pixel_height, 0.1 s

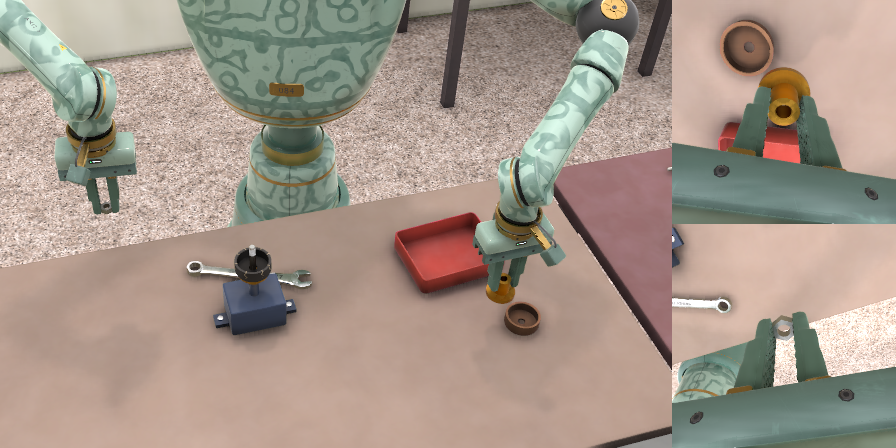R -324 983 1044, 0 100 0, -98 0 -18, 16. L 302 1087 999, 0 100 0, -95 0 -30, 24. Base. Camera 1192, 2 70 72, 100 -3 0

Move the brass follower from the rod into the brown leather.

R105203209500500500484 L521291080500500500476 B500500500
